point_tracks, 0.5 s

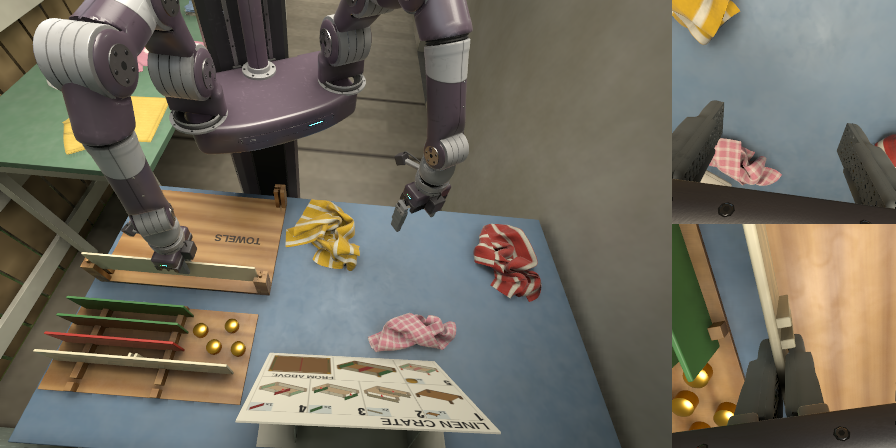R -381 107 780, -14 54 83, 6 -83 55, 10. L 193 -16 773, -6 55 83, 89 -35 30, 94. Base. Camera 1644, 6 -55 -83
0: (168.7, 242.0, 0.681)
1: (181.5, 270.9, 0.772)
2: (185.4, 260.1, 0.789)
10: (427.7, 185.0, 0.673)
11: (430.9, 208.7, 0.790)
12: (393.7, 224.5, 0.756)
base: (0.000, 0.000, 0.000)

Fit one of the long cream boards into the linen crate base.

0: (170.8, 244.9, 0.691)
1: (183.7, 271.2, 0.785)
2: (186.4, 263.9, 0.797)
10: (427.7, 184.9, 0.673)
11: (430.9, 208.6, 0.790)
12: (393.7, 224.4, 0.756)
